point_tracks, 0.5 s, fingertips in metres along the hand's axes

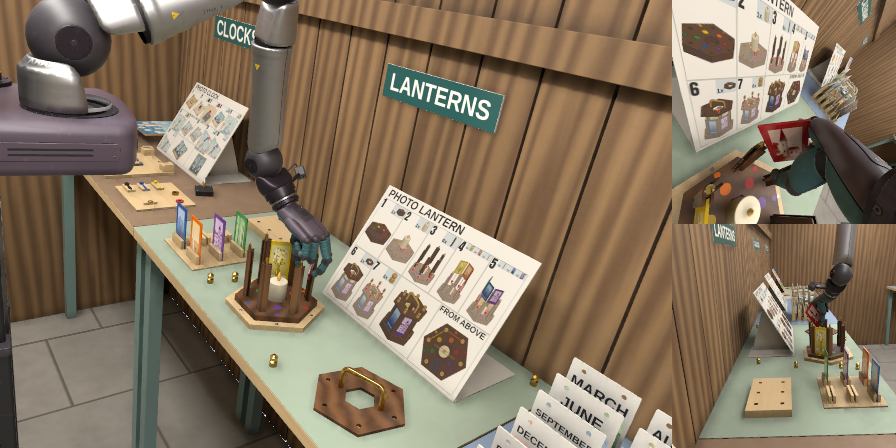R -58 89 1162, -9 93 35, 88 24 -41, 27, tips 15 26 124, 24 68 125, 6 68 125, -10 41 64, -21 38 60. Base. Camera 646, 16 -92 -37
0: (311.8, 211.6, 1.120)
1: (297.8, 262.4, 1.171)
2: (317.1, 268.6, 1.152)
3 thumb: (0.015, 0.026, 0.124)
4 index: (0.024, 0.068, 0.125)
5 middle: (0.006, 0.068, 0.125)
6 ring: (-0.010, 0.041, 0.064)
7 little: (-0.021, 0.038, 0.060)
base: (0.000, 0.000, 0.000)

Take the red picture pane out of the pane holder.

0: (310.2, 195.3, 1.112)
1: (295.9, 247.4, 1.162)
2: (315.8, 252.9, 1.145)
3 thumb: (0.015, 0.026, 0.125)
4 index: (0.023, 0.068, 0.125)
6 ring: (-0.010, 0.041, 0.065)
7 little: (-0.021, 0.039, 0.060)
